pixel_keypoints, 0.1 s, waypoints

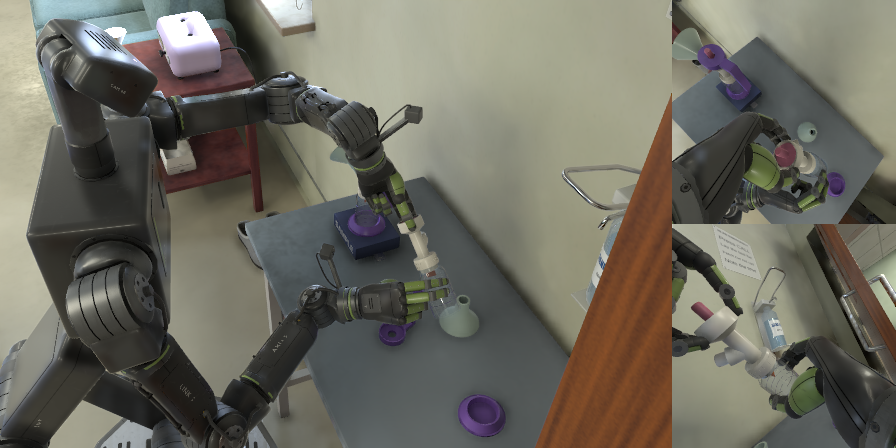R 180 113 1246, 94 -13 30, 30 -2 -95, 44, tips 14 17 124, 23 76 125, 5 76 125, -10 42 56, -22 42 51. L 133 -3 1236, 43 90 6, -9 11 -99, 38, tips 17 -20 124, 24 -73 125, 7 -73 125, -10 -43 56, -22 -42 51. Base. Camera 1095, 0 -74 -68

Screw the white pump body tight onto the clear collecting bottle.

R537606496590588494603590506t504535490i498481496m500482495r500500500l500500500 L544408501571500507573495494t501476494i498513497m500512496r500500499l501501501 B501500500
